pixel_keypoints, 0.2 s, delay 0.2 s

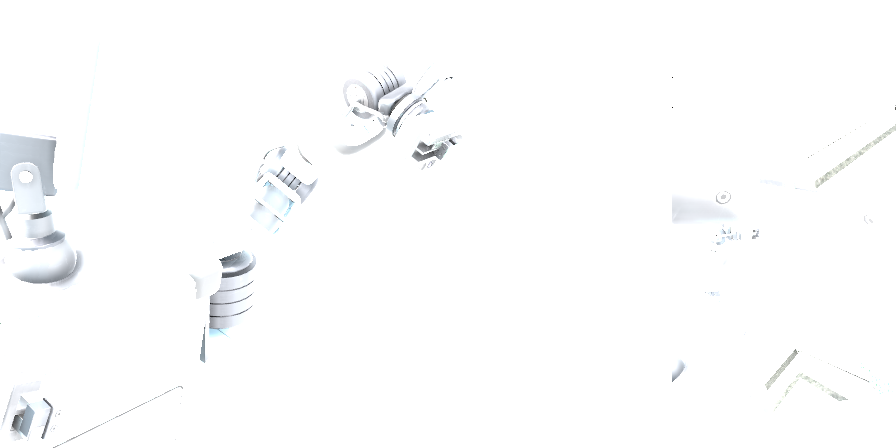R -195 94 569, 55 0 84, 75 43 -49, 110. L 199 -60 1003, 69 64 -34, -62 27 -74, 0. Camera 1667, 0 -93 -36

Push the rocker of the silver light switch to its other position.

R112724500 L619373517684457540687450545
